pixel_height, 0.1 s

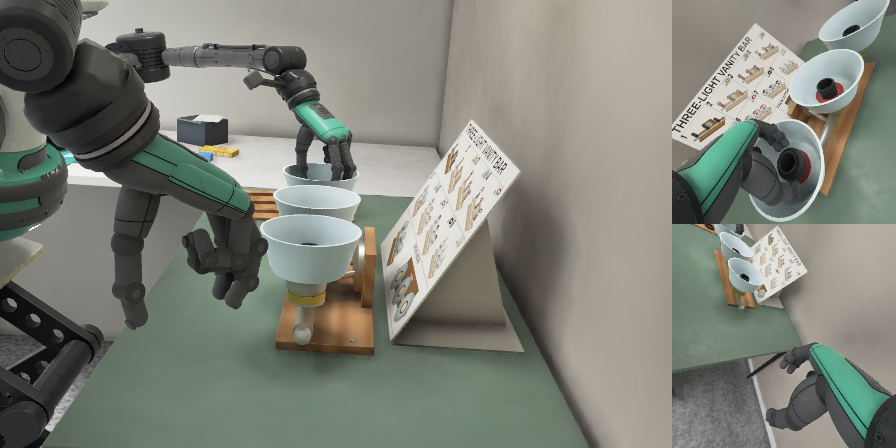R -101 224 506, 1 100 -1, 75 0 66, 62, tips 14 8 124, 23 85 125, 6 85 126, -10 40 66, -22 39 60. L -9 313 1226, -1 100 0, -81 -1 59, 54, tips 15 -12 124, 24 -81 126, 6 -81 126, -10 -40 66, -21 -39 60. Base. Camera 457, 2 30 95, 100 -6 0

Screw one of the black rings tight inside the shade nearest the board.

R184297232500500500501t500500500i500500500m500500500r500500499l501500500 L319181145500448500501t500500500i500501500m500500500r500500500l500500500 B500500500
